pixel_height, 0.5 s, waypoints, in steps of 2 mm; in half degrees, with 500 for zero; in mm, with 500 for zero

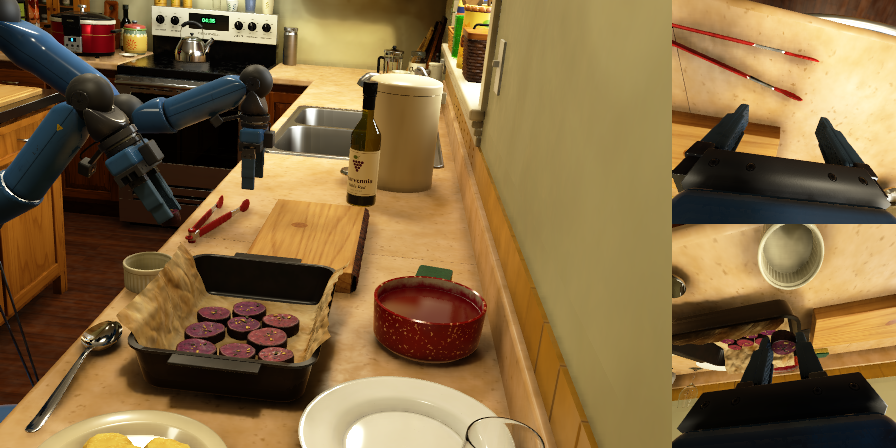R -260 409 1182, 57 82 -7, 10 2 99, 34. L -162 476 1648, 0 100 0, 10 0 100, 94. Camera 1478, 2 33 94, 100 -7 0

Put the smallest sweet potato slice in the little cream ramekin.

R151236504503499522497 L252177501500500500500
